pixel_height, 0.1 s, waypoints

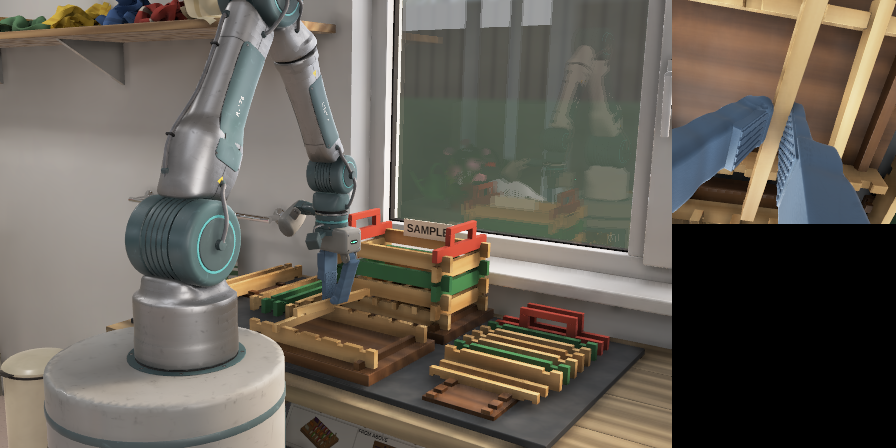R -6 413 1391, 0 100 -1, -71 1 71, 11. Base. Camera 526, 0 18 98, 100 -1 0

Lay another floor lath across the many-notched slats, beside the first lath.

R324302101501490501489 B501500500
